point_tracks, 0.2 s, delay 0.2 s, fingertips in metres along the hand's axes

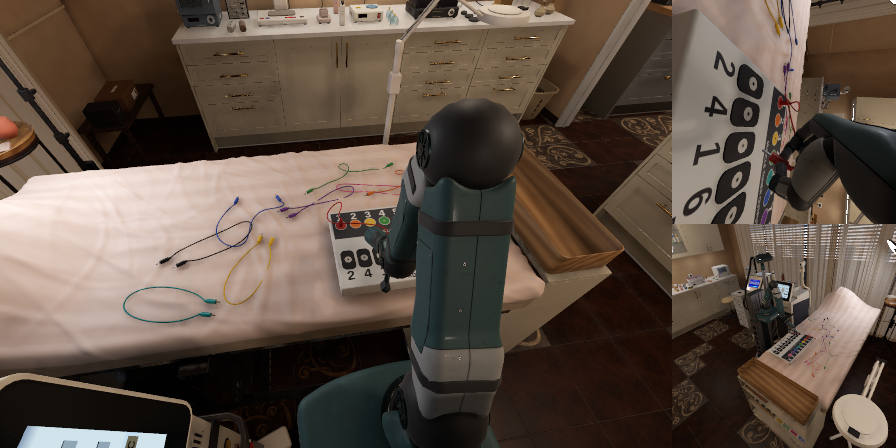R 150 49 863, 50 9 86, -71 -53 46, 0, tips 18 34 107, 19 54 109, 7 45 63. Base. Head -12 49. Camera 798, 0 -66 -75
0: (369.9, 237.9, 0.760)
1: (388.8, 241.6, 0.858)
2: (383.4, 237.7, 0.868)
3 thumb: (0.018, 0.034, 0.107)
4 index: (0.019, 0.054, 0.109)
5 middle: (0.007, 0.045, 0.063)
base: (0.000, 0.000, 0.000)
head: (-0.214, 0.854)

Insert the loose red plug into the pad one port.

0: (370.3, 241.5, 0.770)
1: (389.2, 244.8, 0.869)
2: (383.9, 241.0, 0.878)
3 thumb: (0.020, 0.055, 0.092)
4 index: (0.025, 0.030, 0.089)
